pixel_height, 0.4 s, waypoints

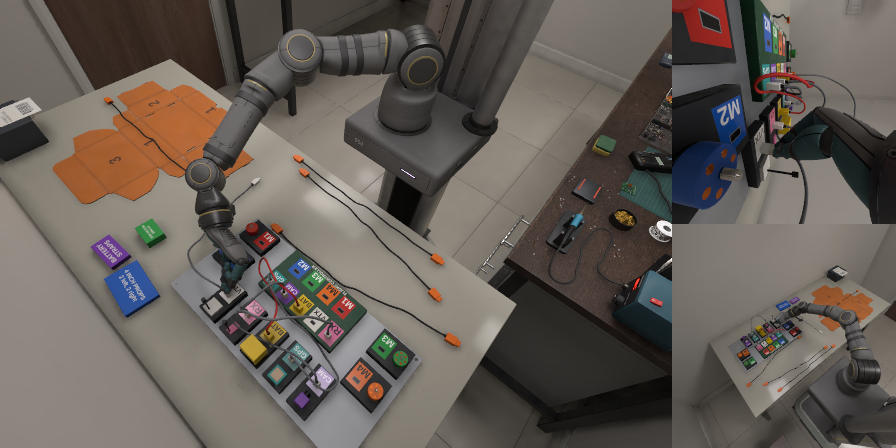R -183 647 298, -27 71 -65, 82 -18 -54, 0, tips 11 39 105, 13 47 106, 6 38 53. Base. Camera 696, 4 82 58, 100 -5 0

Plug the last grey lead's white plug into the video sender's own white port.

R224285050502500500501t502489500i500505499m500499507
